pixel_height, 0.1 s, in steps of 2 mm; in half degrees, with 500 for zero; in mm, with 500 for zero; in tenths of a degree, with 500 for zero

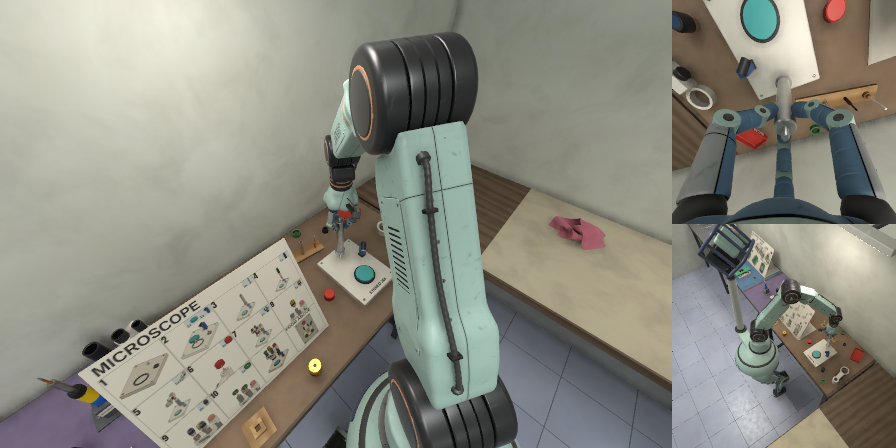R 13 563 547, 0 100 1, -99 0 10, 19, tips 0 -16 146, 16 9 146, -16 9 146. Base. Camera 1543, 0 72 70, 100 0 0

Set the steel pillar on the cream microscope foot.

R339223491500500500485t500515492i481489489m518490489 B500500500
